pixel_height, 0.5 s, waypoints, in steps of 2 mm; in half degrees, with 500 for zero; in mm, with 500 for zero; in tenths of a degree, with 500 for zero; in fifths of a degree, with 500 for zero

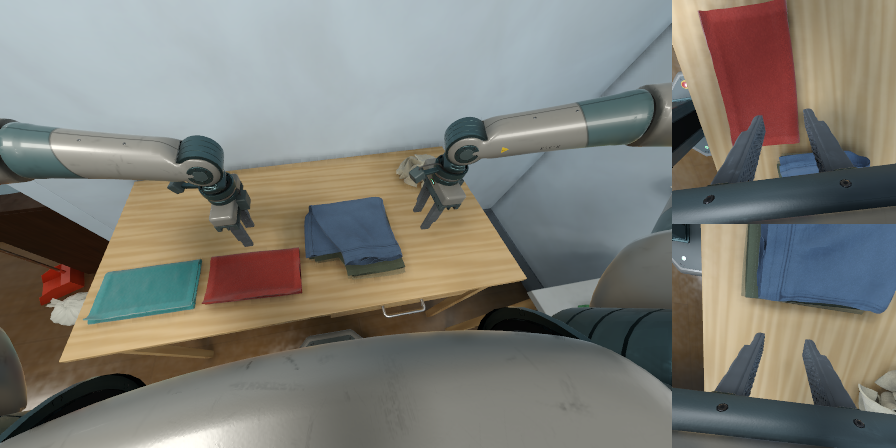R 252 542 370, 0 100 0, -16 0 99, 50. L -244 542 315, 0 100 0, -15 0 99, 51. Base. Head -9 57. Camera 1524, 0 84 54, 100 0 0

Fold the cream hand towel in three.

R421216491500500500500 L248232491500500500500 B532353503
